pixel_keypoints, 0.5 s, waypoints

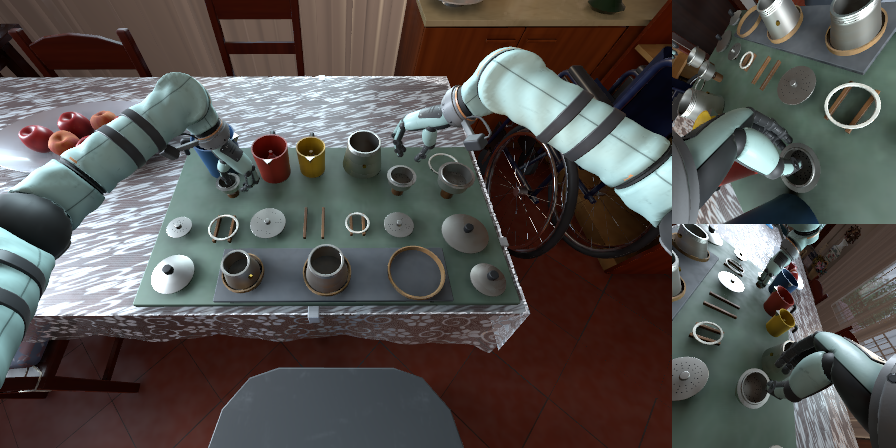R 146 -139 568, 0 52 85, -87 -42 26, 21, tips 13 22 105, 18 56 105, 3 56 105. L -223 -90 644, -32 45 84, -93 -31 -19, 22, tips 12 -22 104, 18 -56 105, 3 -57 105. Head 0 49. Camera 1320, 0 -52 -85

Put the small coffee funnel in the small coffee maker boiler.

R589314500583400499562387501t500500500i500500500m500500500 L402386500395436502406441497t500493500i500510500m500509500
